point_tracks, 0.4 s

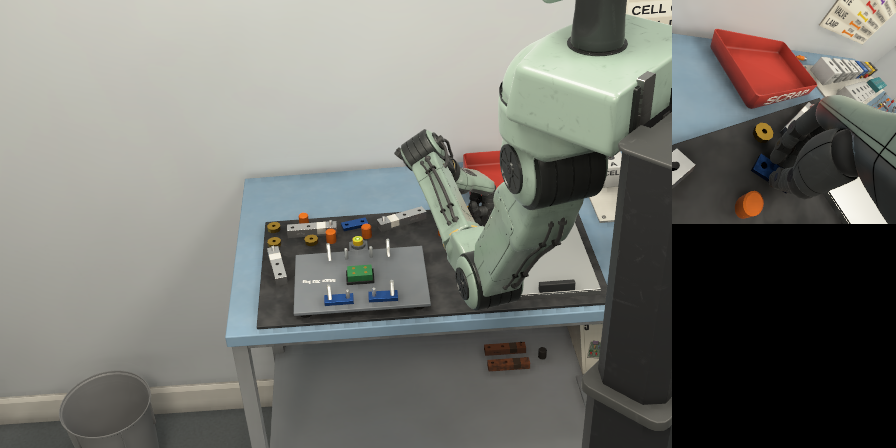R 284 -8 2027, 8 81 58, 86 -35 37, 8, tips 19 45 150, 31 71 150, 8 72 150, -13 49 80. Base. Camera 1222, -8 -81 -58
0: (466.1, 172.9, 1.957)
1: (460.6, 221.6, 2.021)
2: (471.0, 217.1, 2.032)
3: (0.019, 0.045, 0.150)
4: (0.031, 0.071, 0.150)
5: (0.008, 0.072, 0.150)
6: (-0.013, 0.049, 0.080)
base: (0.000, 0.000, 0.000)

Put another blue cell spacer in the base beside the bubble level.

0: (466.6, 170.7, 1.955)
1: (462.7, 219.0, 2.021)
2: (470.2, 215.8, 2.028)
3: (0.020, 0.056, 0.146)
4: (0.030, 0.065, 0.148)
5: (0.007, 0.065, 0.148)
6: (-0.013, 0.049, 0.076)
